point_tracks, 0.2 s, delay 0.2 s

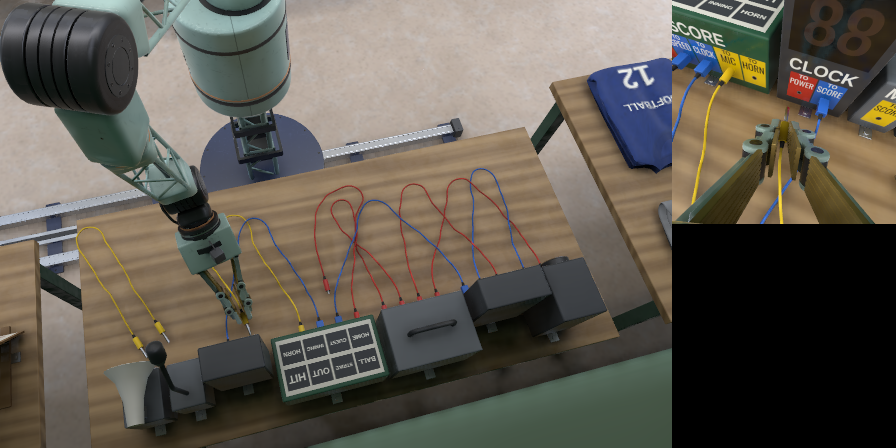R -229 210 1252, 27 83 49, -89 41 -19, 12. Base. Camera 1302, 2 -38 -92
0: (221.0, 271.0, 1.193)
1: (246.1, 307.2, 1.255)
2: (233.7, 313.1, 1.249)
base: (0.000, 0.000, 0.000)

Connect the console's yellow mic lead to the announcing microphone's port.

0: (185.9, 271.4, 1.150)
1: (207.1, 312.3, 1.209)
2: (198.5, 315.0, 1.206)
